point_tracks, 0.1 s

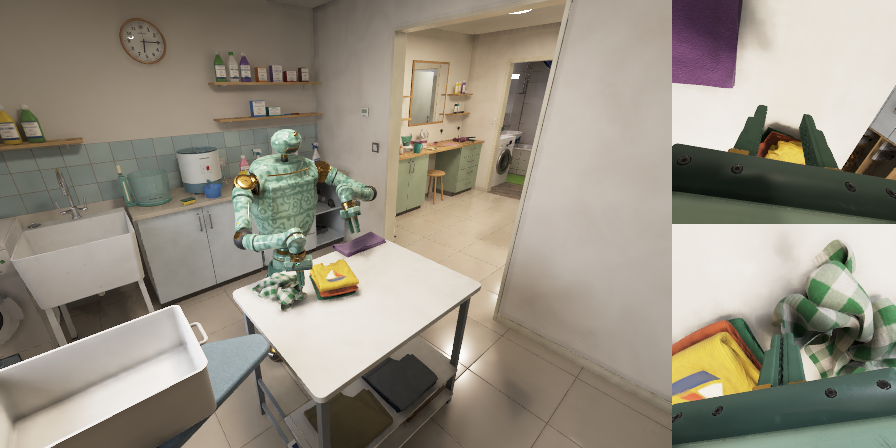R -147 253 1322, 9 93 36, -100 9 0, 2. L 99 35 1605, 27 96 4, 56 -12 -82, 39. Base. Camera 1637, -2 -92 -40
0: (297.1, 257.2, 1.279)
1: (303.3, 281.8, 1.322)
2: (298.2, 282.3, 1.322)
10: (347.9, 207.4, 1.599)
11: (357.6, 229.1, 1.580)
12: (350.6, 230.3, 1.629)
base: (0.000, 0.000, 0.000)

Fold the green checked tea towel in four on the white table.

0: (294.4, 249.4, 1.271)
1: (299.9, 275.0, 1.311)
2: (295.2, 275.4, 1.311)
10: (347.9, 207.4, 1.599)
11: (357.6, 229.1, 1.581)
12: (350.6, 230.2, 1.629)
